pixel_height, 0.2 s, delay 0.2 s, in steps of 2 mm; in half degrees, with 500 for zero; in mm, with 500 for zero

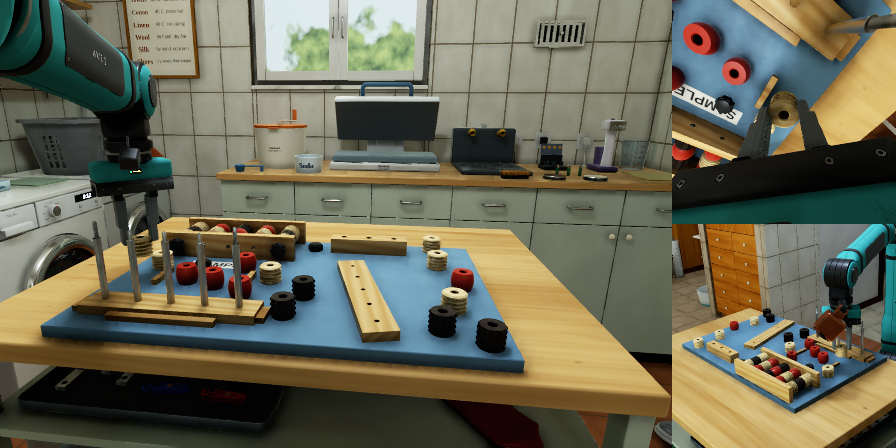R -318 201 659, 0 100 0, -78 0 -62, 31. Camera 1180, 0 26 96, 100 0 0

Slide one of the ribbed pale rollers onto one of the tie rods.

R111186534500500500469
